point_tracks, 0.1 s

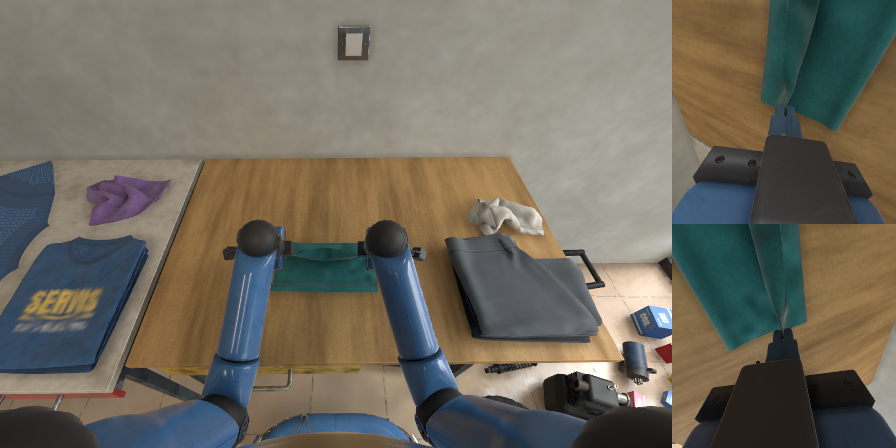R 96 79 786, 0 22 98, 0 -98 22, 3. L -145 77 787, 1 22 98, -1 98 -22, 2. Base. Head 0 52. Camera 1532, 0 -62 -78
0: (377.9, 246.6, 0.669)
1: (371.9, 257.6, 0.784)
2: (371.7, 249.0, 0.789)
10: (269.7, 246.0, 0.670)
11: (279.5, 256.8, 0.785)
12: (279.9, 248.2, 0.790)
base: (0.000, 0.000, 0.000)
head: (-0.001, 0.902)

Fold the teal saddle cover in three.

0: (377.9, 254.0, 0.669)
1: (371.8, 263.2, 0.784)
2: (371.6, 254.4, 0.789)
10: (269.8, 253.7, 0.670)
11: (279.6, 262.1, 0.786)
12: (280.0, 254.5, 0.790)
head: (-0.003, 0.903)
